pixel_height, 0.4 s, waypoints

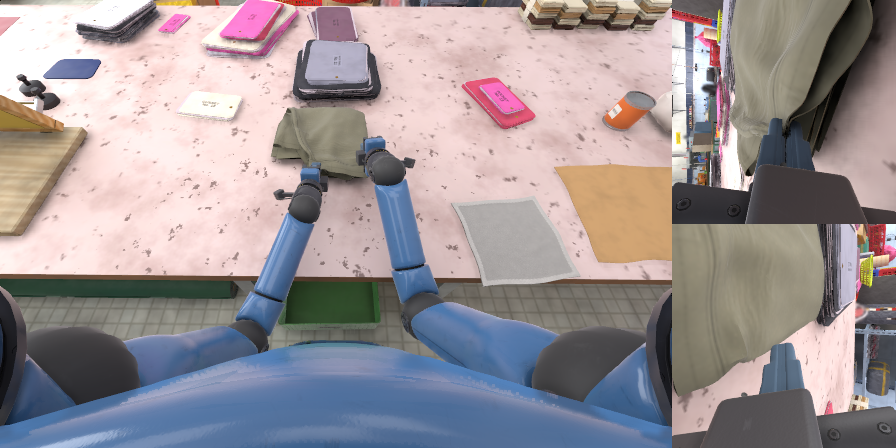R 88 594 604, -13 49 86, -7 -87 49, 0. L -61 647 569, 7 37 93, 2 93 -37, 6. Base. Head 0 60. Camera 698, 0 87 50, 100 0 0

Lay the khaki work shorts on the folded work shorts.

R365146103 L315167052500500500495 B500500500
